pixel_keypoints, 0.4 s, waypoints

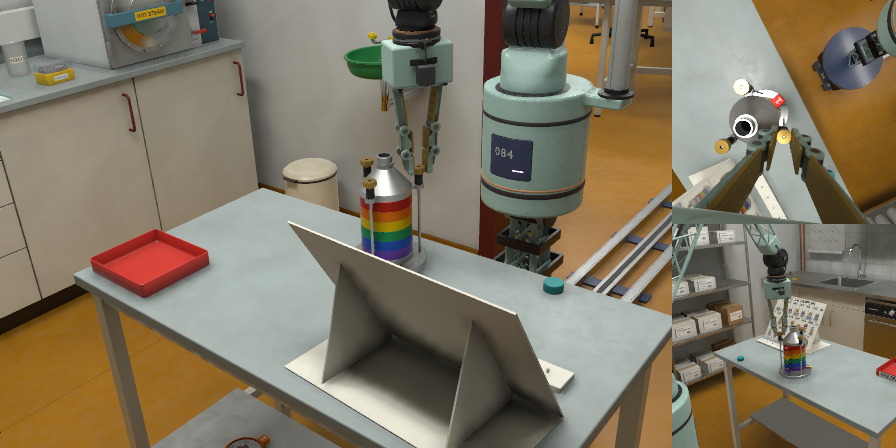R 166 -127 1444, 7 90 44, 97 -16 17, 25. Base. Camera 756, -6 -90 -44

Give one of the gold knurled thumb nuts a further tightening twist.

R580319500566408499594401501 B500500500
